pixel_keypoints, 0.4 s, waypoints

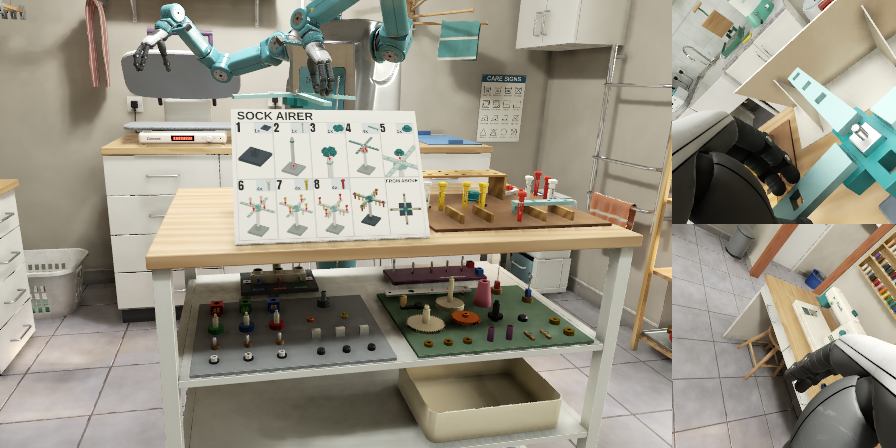R -657 -565 1843, -2 96 27, -59 21 -78, 96, tips 15 -12 123, 21 106 124, 4 106 125. L -44 -382 1464, 5 96 29, -48 -23 85, 29, tips 14 -25 124, 24 -69 125, 6 -70 125. Base. Camera 1208, 2 -96 -27

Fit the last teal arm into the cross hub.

L481232499479298502489299497t501501501i500499500m500499501
